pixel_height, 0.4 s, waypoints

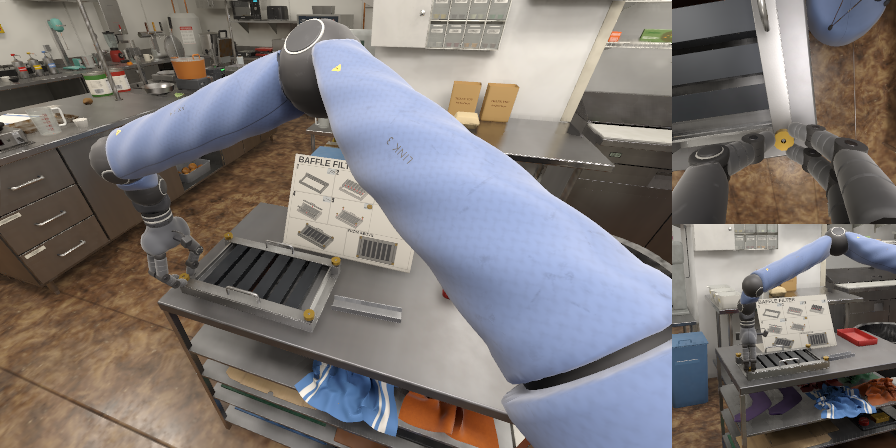R -411 571 561, 0 100 -1, -51 0 -86, 14, tips 0 -22 176, 15 14 177, -15 14 177. Head -9 35. Camera 634, 0 58 81, 100 0 0

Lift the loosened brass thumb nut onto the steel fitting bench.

R182273065500402501486t500509497i500493497m500494497
